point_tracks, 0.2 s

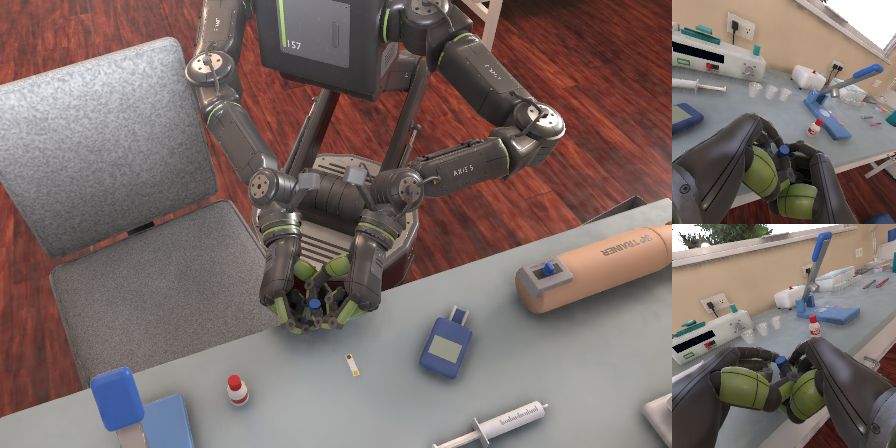R -20 145 805, 65 76 6, -54 52 -65, 5, tips 20 34 105, 18 64 107, 6 45 62, -10 43 56, -22 41 51. L -39 126 789, -80 56 22, -31 -70 64, 1, tips 18 -35 105, 18 -59 108, 7 -44 65, -10 -41 58, -21 -40 53. Camera 720, -1 -65 -76
0: (267.4, 260.3, 0.798)
1: (326.4, 316.6, 0.814)
2: (316.7, 327.6, 0.797)
3: (0.020, 0.034, 0.105)
4: (0.018, 0.064, 0.107)
5: (0.006, 0.045, 0.062)
6: (-0.010, 0.043, 0.056)
7: (-0.022, 0.041, 0.051)
10: (376.1, 265.9, 0.763)
11: (305.6, 305.4, 0.796)
12: (309.8, 317.3, 0.782)
13: (0.018, -0.035, 0.105)
14: (0.018, -0.059, 0.108)
15: (0.007, -0.044, 0.065)
16: (-0.010, -0.041, 0.058)
17: (-0.021, -0.040, 0.053)

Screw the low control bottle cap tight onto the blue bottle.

0: (268.0, 260.0, 0.798)
1: (325.9, 317.5, 0.812)
2: (318.2, 326.3, 0.799)
3: (0.021, 0.055, 0.093)
4: (0.023, 0.042, 0.094)
7: (-0.021, 0.041, 0.051)
10: (379.2, 275.3, 0.752)
11: (306.2, 304.6, 0.796)
12: (307.7, 316.3, 0.783)
13: (0.021, -0.056, 0.092)
14: (0.023, -0.037, 0.092)
15: (0.007, -0.044, 0.064)
16: (-0.010, -0.041, 0.057)
17: (-0.021, -0.041, 0.052)
